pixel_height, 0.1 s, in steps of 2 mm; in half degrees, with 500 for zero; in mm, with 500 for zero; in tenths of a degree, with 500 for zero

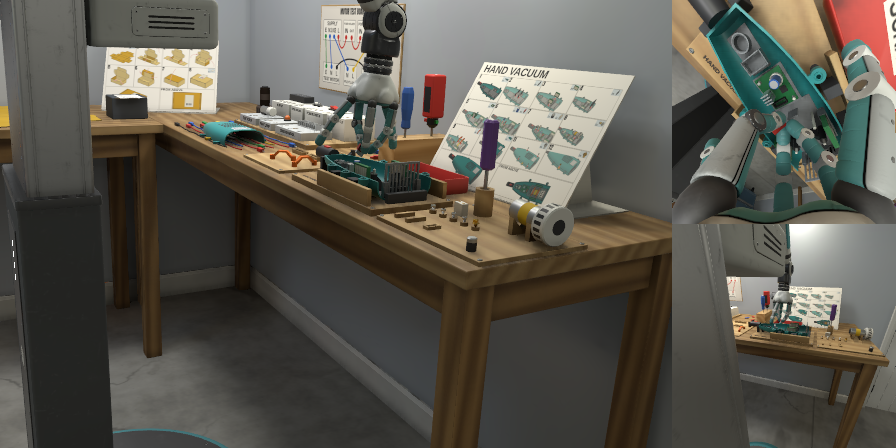R 71 233 1436, -10 99 -3, 54 3 -84, 4, tips 0 -10 147, 94 -30 143, 6 8 147, -7 8 147, -94 -31 143. Base. Camera 1179, 1 27 96, 100 -4 0

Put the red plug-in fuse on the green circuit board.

R371138483501501498496t500505497i500500500m495494496r504495497l500500499 B500500500
